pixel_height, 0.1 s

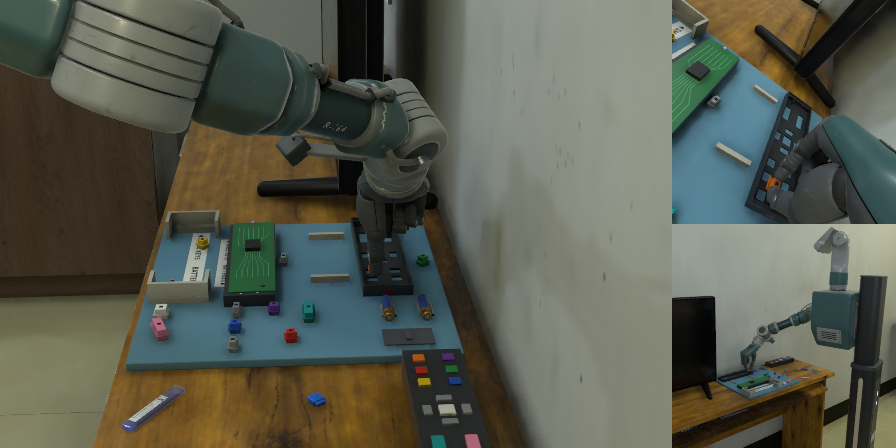R 41 470 1003, -1 100 6, 0 -6 100, 0, tips 15 36 124, 16 57 125, 7 44 69, -10 41 61, -21 40 55. Base. Camera 516, 0 39 92, 100 1 0

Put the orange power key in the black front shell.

R375259045500499500500t501505499i501496499m500500501r500500502l500500501 B500500500
